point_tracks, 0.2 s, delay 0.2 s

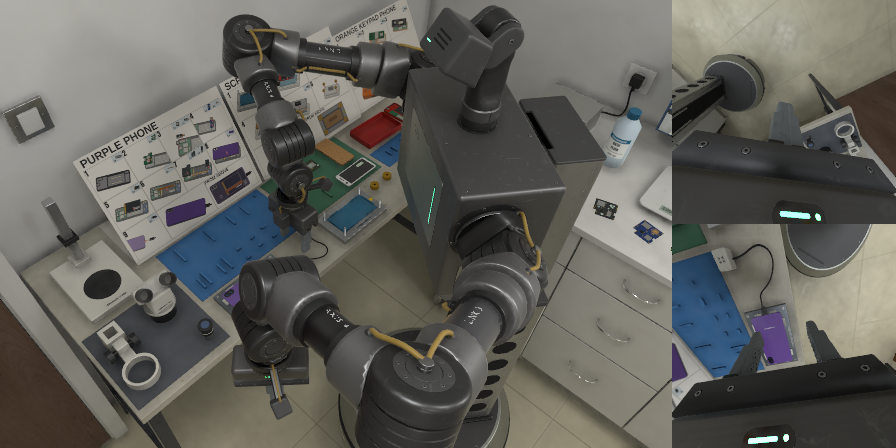R -94 34 1284, -1 66 75, 72 52 -45, 60. L -97 273 906, 0 66 75, -100 3 -3, 0. Base. Camera 1967, 0 -66 -75
0: (291.4, 201.7, 1.194)
1: (282.2, 228.5, 1.302)
2: (306.2, 247.1, 1.266)
10: (269.0, 356.0, 0.815)
11: (269.3, 391.7, 0.905)
12: (281.6, 391.2, 0.906)
base: (0.000, 0.000, 0.000)

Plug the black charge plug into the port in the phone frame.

done
